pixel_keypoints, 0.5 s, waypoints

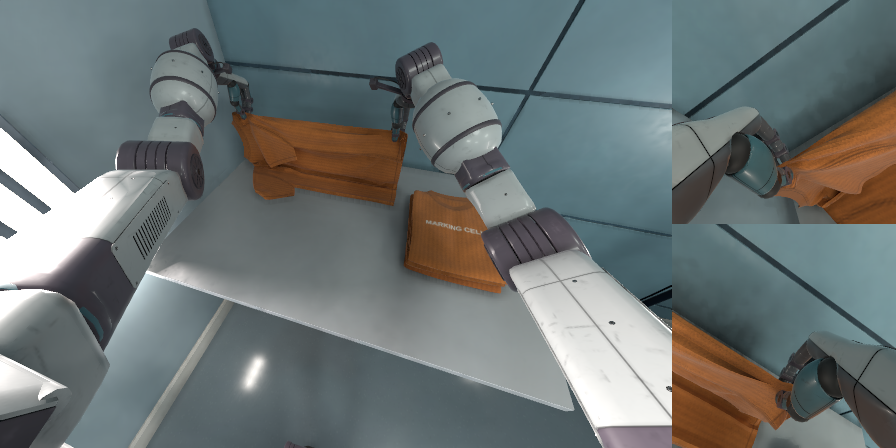R 200 -296 773, 0 66 75, 28 -72 63, 1, tips 23 51 151, 30 73 154, 6 71 153. L -352 -424 888, -1 66 75, -29 72 -63, 2, tips 24 -50 151, 30 -73 154, 6 -73 153. Base. Head 17 49. Camera 622, 0 -66 -75

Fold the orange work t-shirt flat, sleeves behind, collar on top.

R562335505555390509556388501t501513496i500488496m500496498 L395304505404355509407353501t500486495i500511496m500504498 B500500500 E499500
